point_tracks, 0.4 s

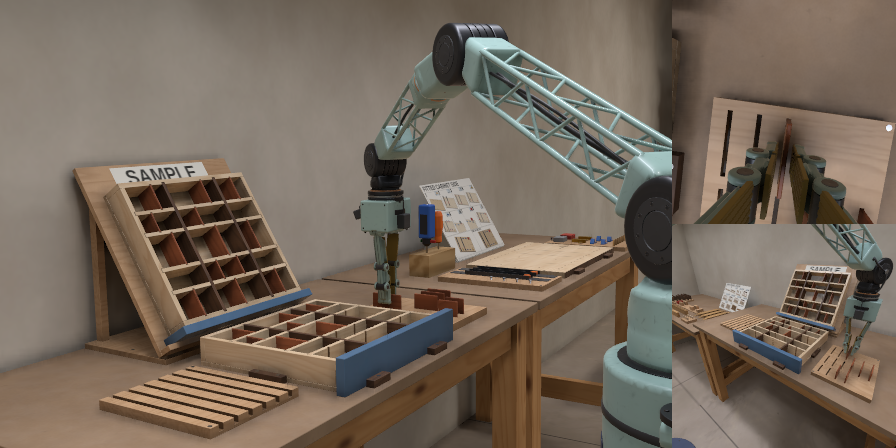R 130 176 2007, 2 99 12, 55 -11 82, 16. Camera 477, -2 -99 -12
0: (385.5, 245.6, 1.993)
1: (382.7, 293.8, 1.992)
2: (389.8, 291.1, 2.022)

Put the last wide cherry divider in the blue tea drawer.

0: (385.5, 245.6, 1.993)
1: (384.3, 293.2, 1.999)
2: (388.3, 291.7, 2.015)
